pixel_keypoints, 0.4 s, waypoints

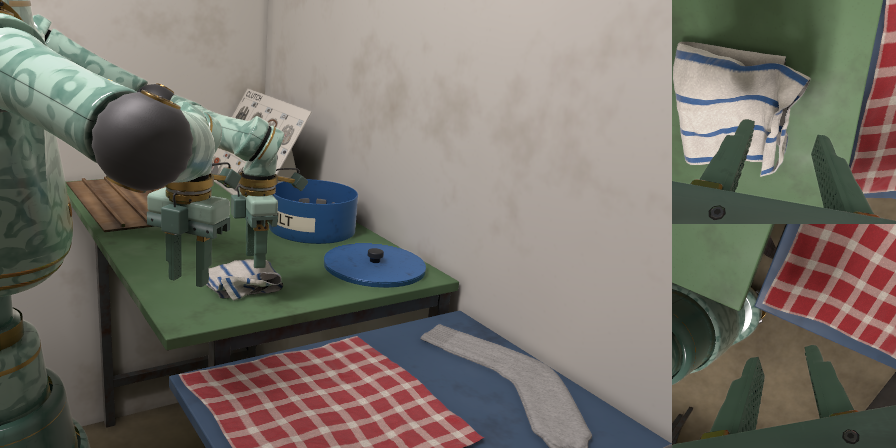R -218 74 983, -7 94 32, 93 18 -33, 36. L -147 57 1216, -7 95 32, 34 32 -88, 50. Base. Camera 537, 7 -94 -32

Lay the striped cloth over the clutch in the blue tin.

R353458500 L423443520417545519426526521
